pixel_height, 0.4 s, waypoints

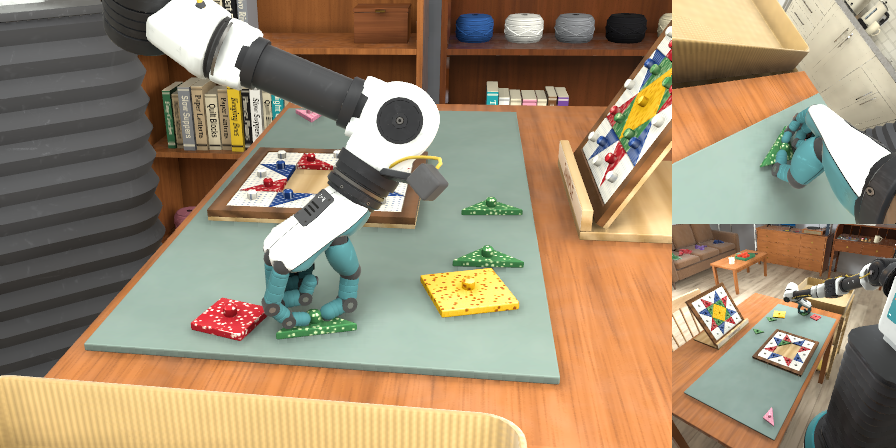R -36 400 683, 0 100 0, -94 0 -35, 5, tips 18 29 106, 19 56 108, 7 43 74, -10 40 66, -22 39 59. Base. Camera 414, -1 39 92, 100 3 0

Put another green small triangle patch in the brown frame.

R311317022500500500495t500505498i500499498m500500495r500500495l501500497
